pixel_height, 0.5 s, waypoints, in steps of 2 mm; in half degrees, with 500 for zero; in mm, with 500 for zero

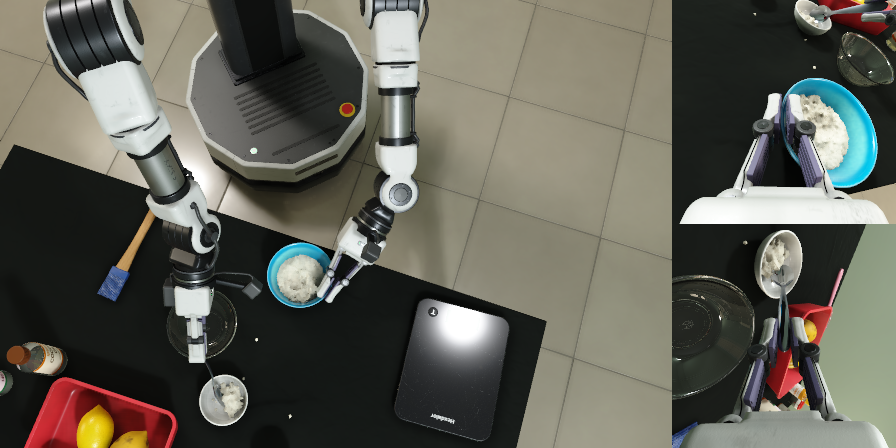R -242 1008 103, -5 64 -76, 9 -76 -65, 12. L -29 1055 212, -55 41 -73, -83 -33 44, 5. Camera 1867, -1 95 30, 100 1 0

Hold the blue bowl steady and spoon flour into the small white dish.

R204317452524499474488 L326290406500500500495
